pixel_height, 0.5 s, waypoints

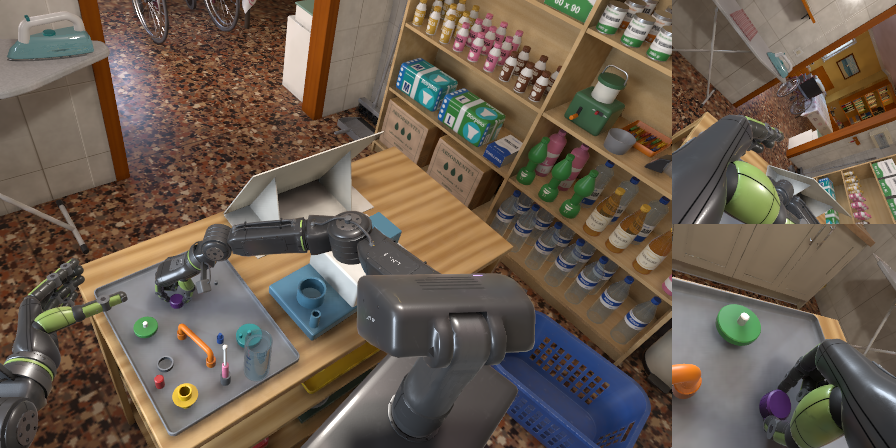R -234 1034 711, 1 100 0, -100 1 -4, 15, tips 15 24 124, 15 65 125, 7 44 72, -10 40 64, -21 39 57. L -261 628 447, 60 0 80, 78 -25 -58, 96, tips 15 12 123, 21 -106 124, 4 -106 125, -13 -107 122, -28 -104 102. Base. Camera 1060, 11 71 70, 99 -15 0

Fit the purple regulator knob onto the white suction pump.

R173290057500500500485t501517495i502484495m500500495r500500496l500500496 L093282432 B500500500
